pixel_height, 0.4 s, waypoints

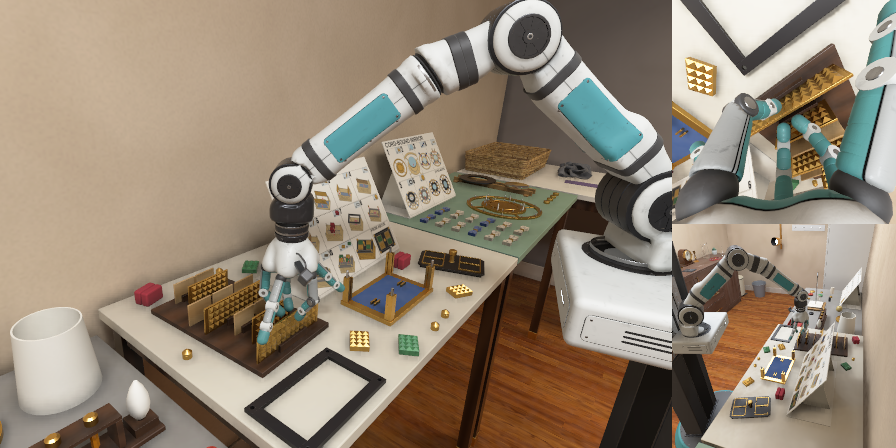R -66 435 691, 0 100 0, -82 0 57, 21, tips 0 -19 147, 113 -37 129, 11 15 146, -11 14 146, -111 -36 131. Base. Camera 518, 2 35 94, 100 -5 0

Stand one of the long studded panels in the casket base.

R290318062500500500501t500500500i500500500m500501500r500500500l497499497 B500500500
